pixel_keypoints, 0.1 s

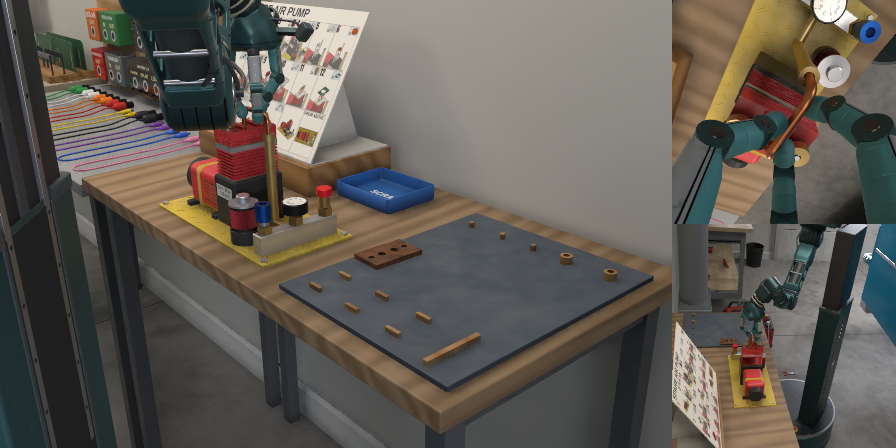R -127 -187 1176, 3 92 38, -79 26 -56, 22, tips 0 -5 151, 23 13 156, -22 13 157. Base. Camera 468, -3 -93 -38

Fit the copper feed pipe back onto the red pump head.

R414211499426324496412328503t500517489i494496498m506496498 B500500500
